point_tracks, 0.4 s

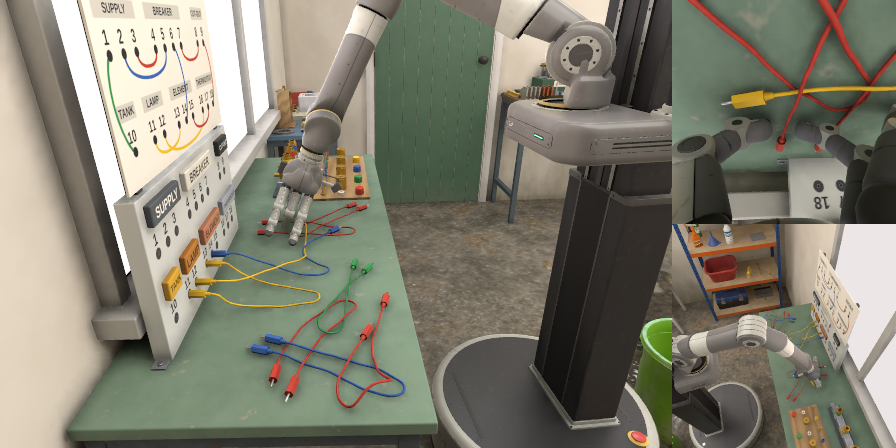R -133 -6 1165, -37 86 34, -1 36 -93, 23, tips 0 -25 158, 30 123 159, 0 22 160, -30 125 157. Camera 479, -4 -91 -41
0: (300.3, 180.0, 1.124)
1: (285.6, 217.9, 1.185)
2: (283.7, 223.8, 1.145)
3: (0.000, -0.025, 0.158)
4: (0.030, 0.123, 0.159)
5: (0.000, 0.022, 0.160)
6: (-0.030, 0.125, 0.157)

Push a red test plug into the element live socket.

0: (298.7, 167.4, 1.110)
1: (281.3, 205.4, 1.170)
2: (279.1, 210.8, 1.130)
4: (0.030, 0.125, 0.156)
